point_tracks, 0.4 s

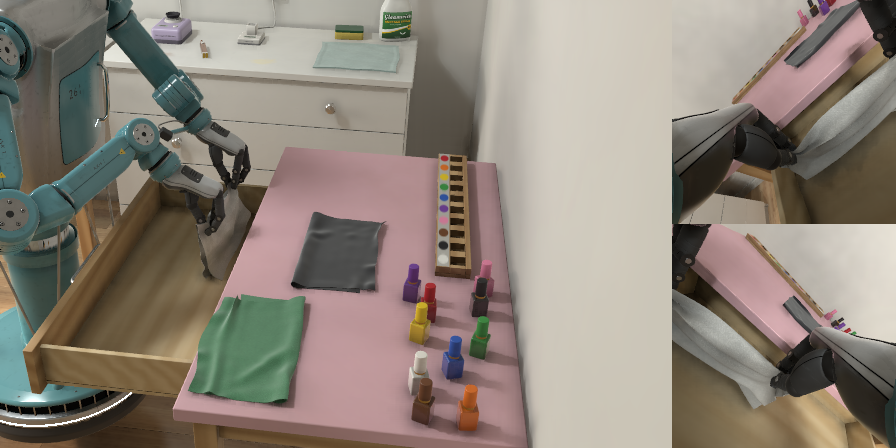R -249 5 1555, 7 87 49, 99 0 -14, 0, tips 16 39 124, 22 50 125, 4 46 125. L -225 -91 1722, 7 87 49, -99 0 14, 0, tips 14 -39 125, 22 -50 126, 4 -50 125. Base. Camera 1560, 3 -86 -51
0: (199.1, 170.4, 1.496)
1: (203.7, 225.3, 1.557)
2: (213.6, 225.3, 1.554)
3: (0.016, 0.039, 0.124)
4: (0.022, 0.050, 0.125)
5: (0.004, 0.046, 0.125)
10: (224.2, 130.2, 1.663)
11: (227.3, 181.2, 1.723)
12: (236.2, 181.1, 1.720)
13: (0.014, -0.039, 0.125)
14: (0.022, -0.050, 0.126)
15: (0.004, -0.050, 0.125)
base: (0.000, 0.000, 0.000)

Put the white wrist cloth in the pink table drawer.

0: (184.4, 179.0, 1.510)
1: (188.8, 233.1, 1.570)
2: (198.5, 233.2, 1.567)
3: (0.021, 0.078, 0.102)
4: (0.018, 0.022, 0.110)
5: (0.005, 0.033, 0.117)
10: (210.4, 137.8, 1.676)
11: (213.4, 188.1, 1.737)
12: (222.3, 188.2, 1.734)
13: (0.021, -0.082, 0.101)
14: (0.018, -0.022, 0.110)
15: (0.005, -0.036, 0.117)
